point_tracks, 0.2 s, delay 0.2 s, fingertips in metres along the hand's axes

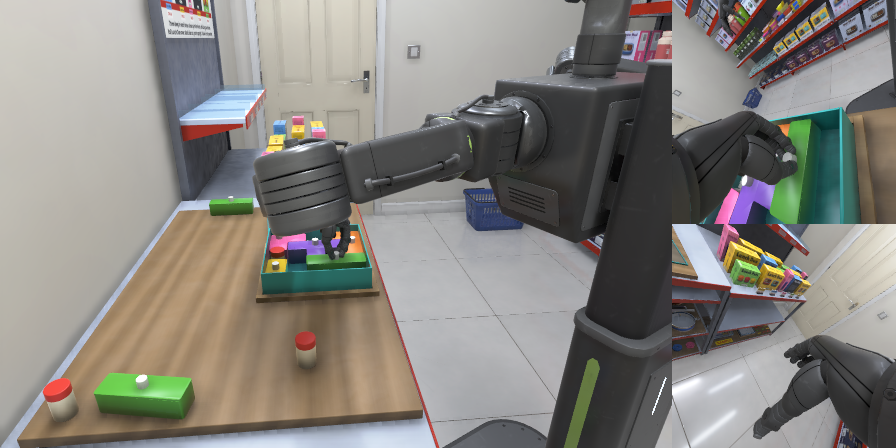R 522 -260 1191, 2 92 40, -49 -34 80, 81, tips 13 -10 103, 18 89 104, 3 90 105, -11 90 102, -24 88 86. L 0 60 888, 3 90 43, -70 32 -63, 6, tips 13 -29 104, 21 -47 105, 5 -49 105, -9 -35 47, -18 -35 43. Base. Camera 490, -2 -92 -40
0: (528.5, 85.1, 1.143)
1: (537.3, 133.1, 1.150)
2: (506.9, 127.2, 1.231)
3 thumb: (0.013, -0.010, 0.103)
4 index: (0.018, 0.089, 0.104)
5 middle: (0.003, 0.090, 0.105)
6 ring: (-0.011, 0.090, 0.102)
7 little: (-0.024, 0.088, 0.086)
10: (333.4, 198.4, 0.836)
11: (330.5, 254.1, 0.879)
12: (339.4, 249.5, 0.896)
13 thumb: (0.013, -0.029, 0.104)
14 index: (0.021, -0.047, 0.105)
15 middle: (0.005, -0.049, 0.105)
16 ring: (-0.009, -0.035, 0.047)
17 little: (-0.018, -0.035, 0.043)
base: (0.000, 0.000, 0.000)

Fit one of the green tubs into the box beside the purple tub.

0: (528.4, 85.1, 1.143)
1: (537.3, 133.1, 1.150)
2: (506.9, 127.2, 1.231)
10: (333.5, 202.5, 0.840)
11: (331.8, 257.1, 0.886)
12: (338.5, 253.6, 0.899)
13 thumb: (0.014, -0.043, 0.099)
14 index: (0.019, -0.039, 0.102)
15 middle: (0.005, -0.041, 0.102)
17 little: (-0.018, -0.034, 0.044)
